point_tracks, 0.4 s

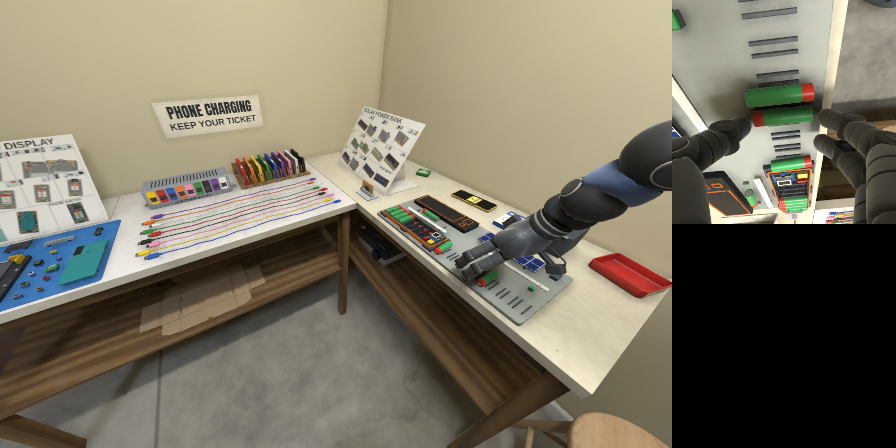R 366 105 583, -19 55 81, -93 15 -32, 70, tips 0 -47 176, 15 45 178, -15 45 178. Camera 476, -1 -80 -60
0: (517.5, 240.9, 0.485)
1: (490.6, 260.2, 0.597)
2: (465.0, 267.7, 0.568)
3: (0.000, -0.047, 0.176)
4: (0.015, 0.045, 0.178)
5: (-0.015, 0.045, 0.178)

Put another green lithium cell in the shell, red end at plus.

0: (516.6, 241.8, 0.488)
1: (488.7, 261.3, 0.598)
2: (465.9, 267.9, 0.572)
3: (0.000, -0.043, 0.176)
4: (0.015, 0.041, 0.178)
5: (-0.015, 0.040, 0.178)
